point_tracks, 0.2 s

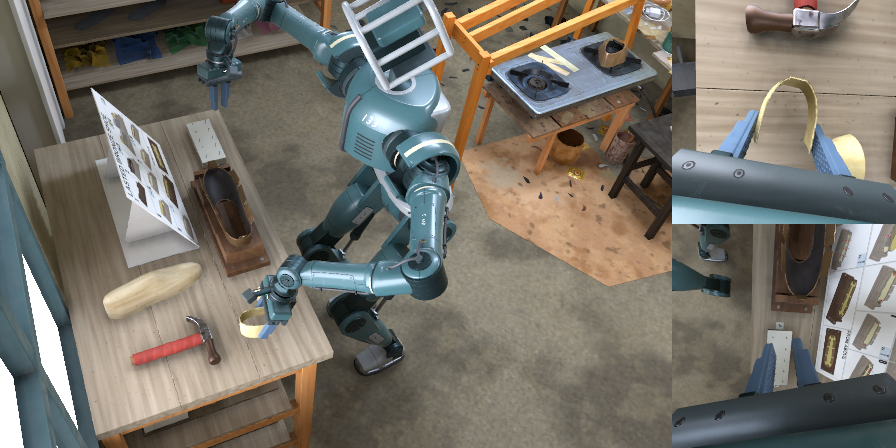R -316 -325 1841, -11 78 61, -73 35 -59, 22. L -181 238 1653, -41 63 66, -22 -77 60, 62. Base. Camera 1476, 7 -64 -77
0: (218.7, 61.7, 1.768)
1: (224.7, 100.9, 1.854)
2: (211.9, 104.8, 1.829)
10: (278.4, 293.1, 1.574)
11: (258.0, 306.7, 1.677)
12: (263.3, 335.5, 1.628)
base: (0.000, 0.000, 0.000)

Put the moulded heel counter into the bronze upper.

0: (213.1, 72.6, 1.752)
1: (225.3, 115.0, 1.821)
2: (211.7, 118.9, 1.798)
10: (283.9, 294.6, 1.547)
11: (259.9, 303.0, 1.650)
12: (263.8, 333.0, 1.608)
